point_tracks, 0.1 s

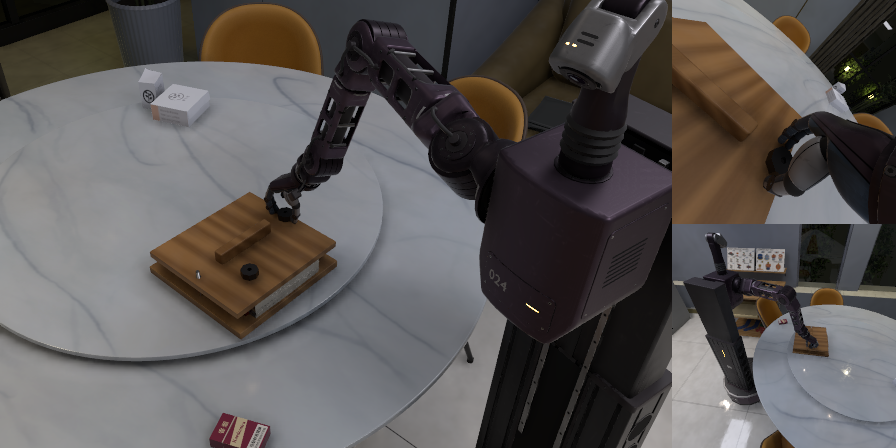R -112 -22 1501, -2 77 63, -78 -41 47, 44, tips 12 11 104, 20 68 105, 6 68 105, -8 34 54, -18 33 48. Base. Camera 1020, 2 -77 -63
0: (281.4, 166.6, 1.426)
1: (294.2, 218.7, 1.486)
2: (271.8, 206.7, 1.517)
3: (0.012, 0.011, 0.104)
4: (0.020, 0.068, 0.105)
5: (0.006, 0.068, 0.105)
6: (-0.008, 0.034, 0.054)
7: (-0.018, 0.033, 0.048)
base: (0.000, 0.000, 0.000)

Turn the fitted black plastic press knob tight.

0: (281.8, 165.7, 1.426)
1: (297.3, 215.3, 1.494)
2: (269.6, 208.5, 1.510)
4: (0.020, 0.068, 0.106)
5: (0.005, 0.069, 0.105)
6: (-0.008, 0.034, 0.055)
7: (-0.018, 0.033, 0.049)
